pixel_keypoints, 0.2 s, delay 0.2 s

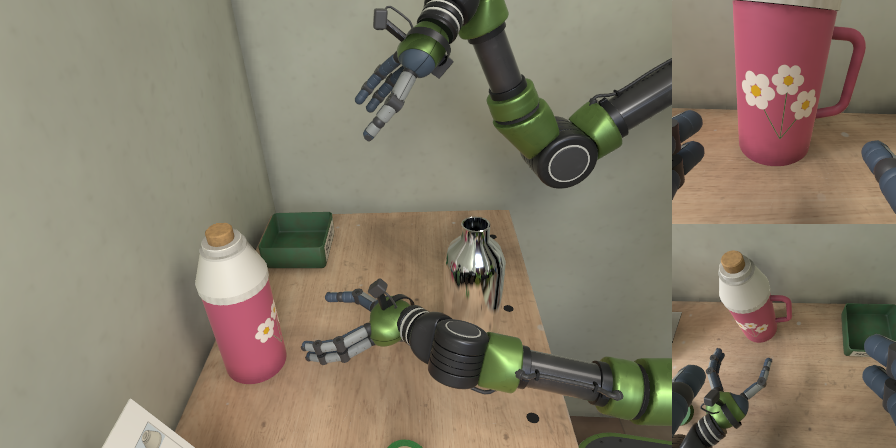R 51 -166 746, -59 67 44, 1 -55 84, 109, tips 0 -64 146, 12 62 147, -12 62 147. L -20 164 825, -93 10 36, 25 -55 80, 109, tips 0 64 146, 12 -63 147, -12 -63 147. Camera 686, -11 -83 -54

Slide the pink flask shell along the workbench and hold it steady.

R586238500535361498531313503t500500500i500500500m500500500 L519653512469611522437702511t500512500i500489500m500489500
